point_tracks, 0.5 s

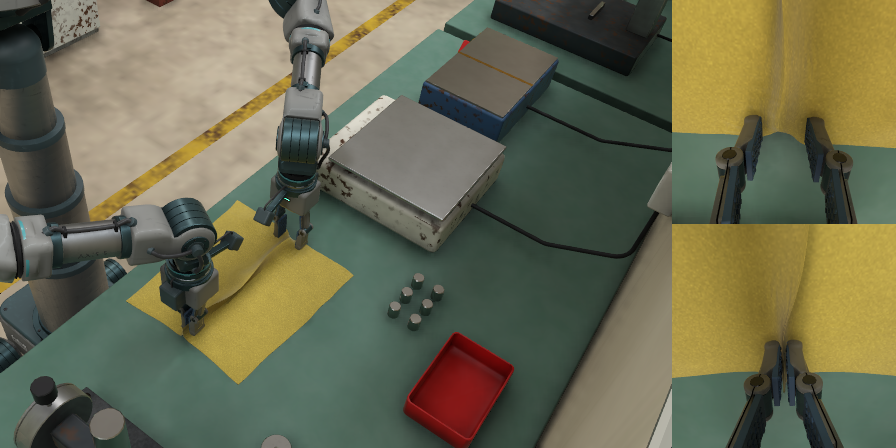R -226 156 1097, -11 68 72, 82 47 -32, 3. L -82 18 1255, -11 69 72, -83 -46 32, 35. Base. Camera 941, 11 -69 -72
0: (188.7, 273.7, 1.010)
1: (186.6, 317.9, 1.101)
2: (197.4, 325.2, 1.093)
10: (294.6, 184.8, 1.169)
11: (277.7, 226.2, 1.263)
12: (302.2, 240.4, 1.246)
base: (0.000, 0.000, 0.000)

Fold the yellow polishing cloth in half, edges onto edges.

0: (189.1, 273.8, 1.011)
1: (187.5, 318.4, 1.100)
2: (197.1, 324.9, 1.094)
10: (294.0, 185.5, 1.171)
11: (280.5, 228.6, 1.263)
12: (299.4, 239.4, 1.250)
